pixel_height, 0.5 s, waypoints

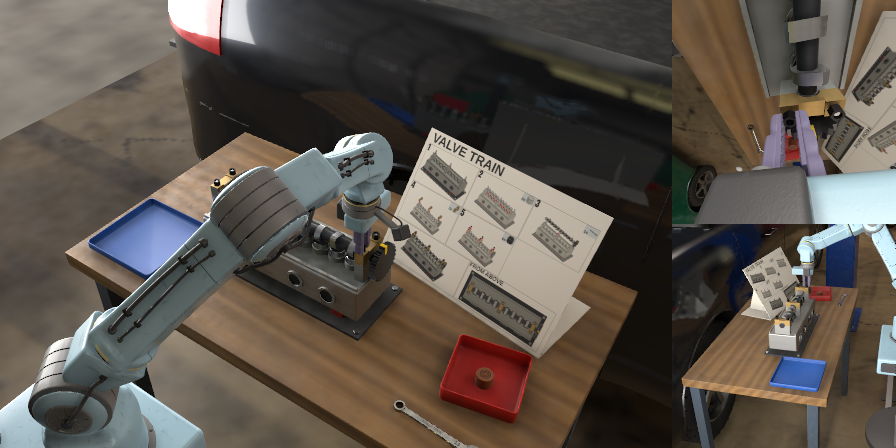R 44 836 937, 0 100 0, 51 0 86, 12. Base. Camera 1030, 0 64 77, 100 0 0

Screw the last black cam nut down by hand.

R358244194500578499488 B500500500
